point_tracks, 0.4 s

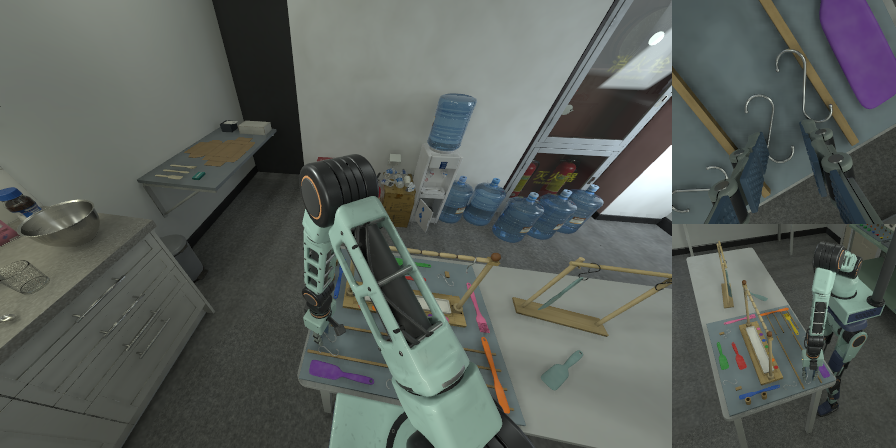R -47 384 779, 0 75 66, -48 58 -66, 34. Base. Camera 1599, 0 -74 -67
0: (320.1, 317.2, 0.699)
1: (325.6, 326.5, 0.797)
2: (317.5, 340.5, 0.761)
base: (0.000, 0.000, 0.000)

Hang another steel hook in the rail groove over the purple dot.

0: (332.4, 319.6, 0.694)
1: (336.4, 328.6, 0.791)
2: (328.8, 342.9, 0.756)
